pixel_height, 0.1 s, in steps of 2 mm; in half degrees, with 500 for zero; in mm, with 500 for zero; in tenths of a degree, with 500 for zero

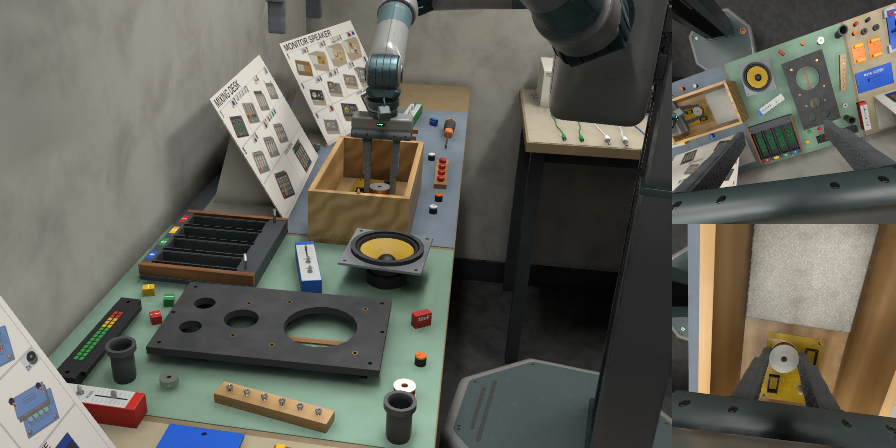R 105 629 1554, 0 100 0, -98 0 18, 45. L -57 191 1146, 0 100 0, -35 0 -94, 128. Base. Camera 1451, 0 42 91, 100 -1 0

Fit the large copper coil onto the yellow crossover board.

R379186411500500500490 L299027623500500500460
